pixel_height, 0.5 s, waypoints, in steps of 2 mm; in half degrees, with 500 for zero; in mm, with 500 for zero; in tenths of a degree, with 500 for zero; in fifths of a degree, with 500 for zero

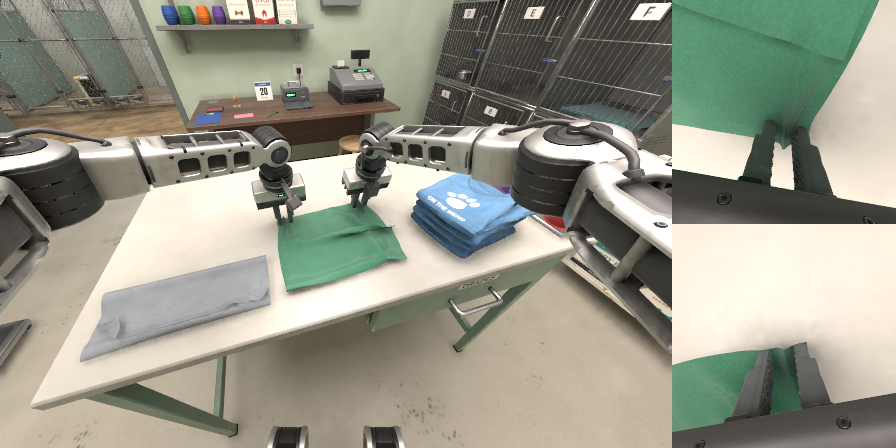R 66 387 509, -9 96 28, 95 0 32, 21. L -133 388 438, -5 99 14, -95 0 -32, 17. Base. Head 0 43. Camera 1243, 0 68 73, 100 0 0

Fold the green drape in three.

R355202427500500500480 L288218426500500500486 B500500500 E500499
